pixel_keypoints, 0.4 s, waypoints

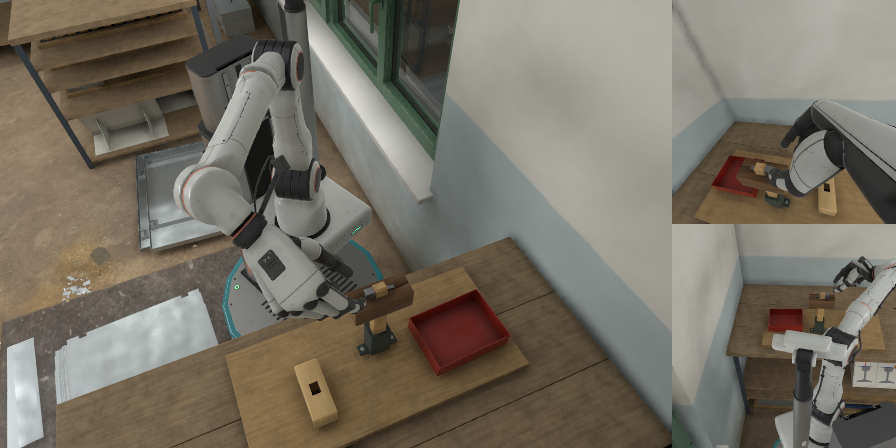R 26 110 823, 66 29 69, 32 73 -61, 27, tips 21 33 176, 21 100 178, 9 62 106, -14 57 94, -30 56 85. Camera 1031, -4 -63 -78

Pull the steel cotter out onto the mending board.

R484576561524581554532615552t500500500i500500500m500500500r499500500l500500500
